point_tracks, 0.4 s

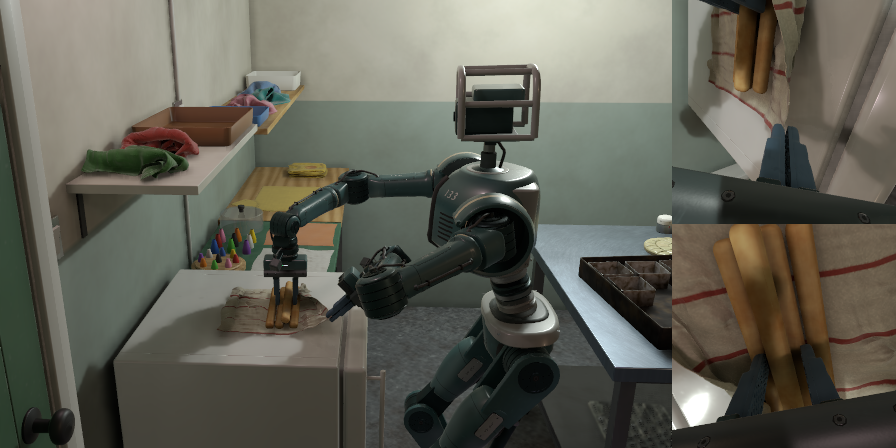R -131 200 1737, 0 95 32, -100 0 -1, 34. L -9 223 1609, -71 65 27, 70 69 18, 2. Base. Camera 773, 0 -95 -32
0: (284.4, 256.2, 1.699)
1: (295.6, 298.5, 1.738)
2: (275.1, 298.5, 1.737)
10: (367.0, 283.5, 1.577)
11: (334.4, 317.0, 1.611)
12: (328.2, 311.1, 1.607)
base: (0.000, 0.000, 0.000)

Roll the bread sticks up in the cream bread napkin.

0: (284.4, 256.8, 1.700)
1: (294.9, 299.1, 1.738)
2: (275.9, 299.1, 1.737)
10: (367.0, 283.5, 1.577)
11: (334.4, 316.8, 1.611)
12: (328.3, 311.0, 1.607)
